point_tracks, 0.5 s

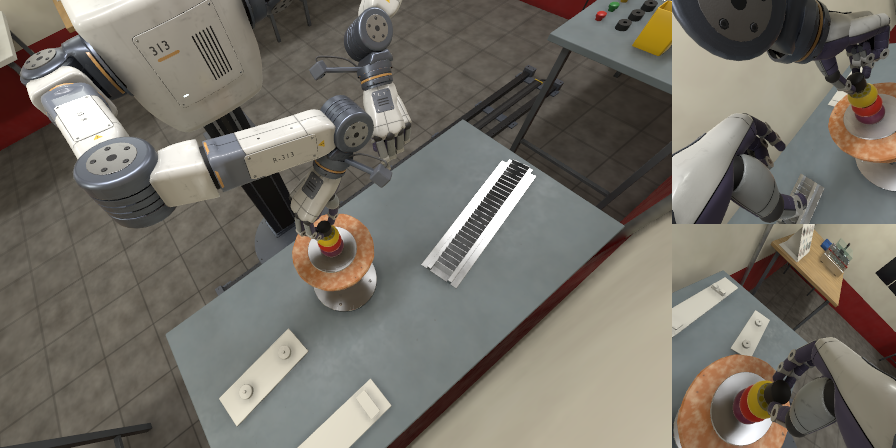R -25 4 629, 15 46 87, -75 62 -20, 21, tips 15 28 124, 25 65 125, 7 65 125, -10 43 56, -22 42 51. L 96 -141 639, 17 58 80, -19 -78 60, 39, tips 15 -10 124, 15 -83 125, 7 -44 74, -10 -41 66, -21 -39 60. Base. Camera 1634, -15 -46 -87
0: (310.2, 193.5, 0.524)
1: (330.3, 219.0, 0.633)
2: (315.1, 231.5, 0.624)
3: (0.015, 0.028, 0.124)
4: (0.025, 0.065, 0.125)
5: (0.007, 0.065, 0.125)
6: (-0.010, 0.043, 0.056)
7: (-0.022, 0.042, 0.051)
10: (376.9, 105.9, 0.543)
11: (376.5, 147.5, 0.657)
12: (384.3, 165.4, 0.622)
13: (0.015, -0.010, 0.124)
14: (0.015, -0.083, 0.125)
15: (0.007, -0.044, 0.074)
16: (-0.010, -0.041, 0.066)
17: (-0.021, -0.039, 0.060)
base: (0.000, 0.000, 0.000)

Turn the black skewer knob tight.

0: (310.2, 193.6, 0.523)
1: (329.0, 215.5, 0.637)
2: (316.4, 235.5, 0.619)
3: (0.015, 0.023, 0.124)
4: (0.025, 0.071, 0.126)
5: (0.007, 0.071, 0.125)
6: (-0.010, 0.043, 0.057)
7: (-0.021, 0.041, 0.052)
10: (376.8, 106.0, 0.543)
11: (376.5, 147.6, 0.657)
12: (384.2, 165.4, 0.622)
17: (-0.021, -0.039, 0.059)
